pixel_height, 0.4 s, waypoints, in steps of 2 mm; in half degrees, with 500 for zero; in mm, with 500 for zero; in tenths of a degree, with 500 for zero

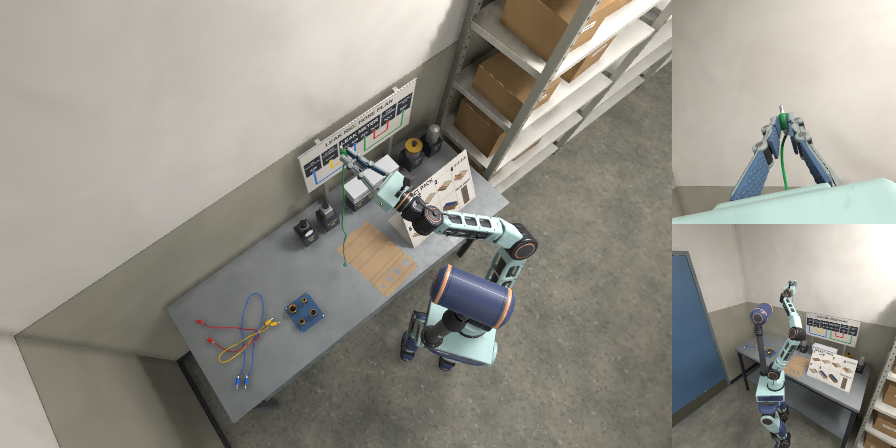R -19 969 599, -76 -26 59, 62 -1 79, 14. Base. Camera 2737, -5 92 38, 100 6 0

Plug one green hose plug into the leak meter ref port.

R364180814491504489486
